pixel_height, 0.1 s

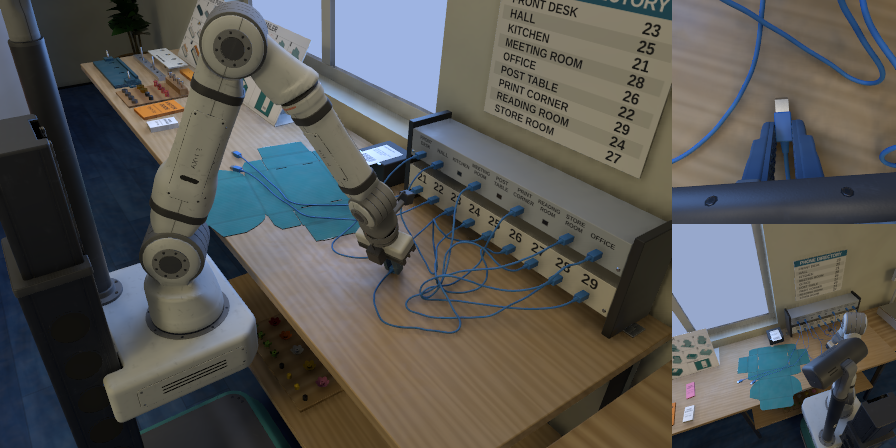R 125 729 956, 26 91 34, 79 1 -61, 14. Base. Camera 745, 0 55 84, 100 0 0

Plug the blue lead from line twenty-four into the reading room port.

R392264021500500500486 B500500500
